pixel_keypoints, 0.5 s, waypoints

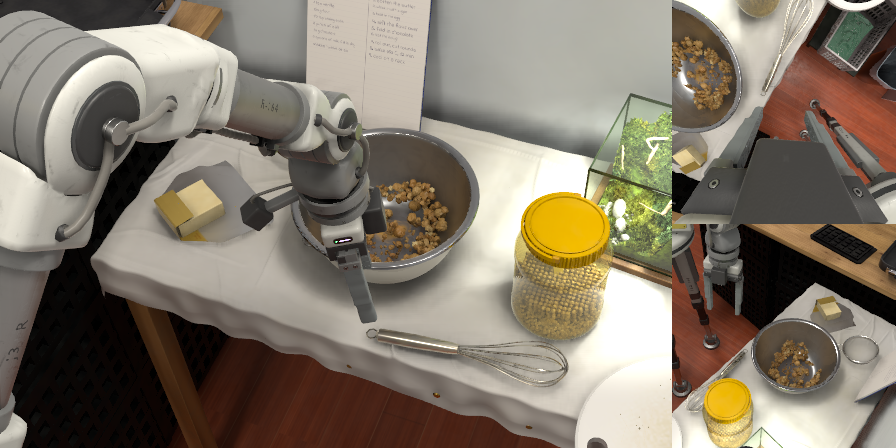R 31 67 1077, 21 64 74, 5 75 -66, 62. Camera 1049, -9 -64 -76

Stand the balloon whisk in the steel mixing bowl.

R505476551543549534531615549
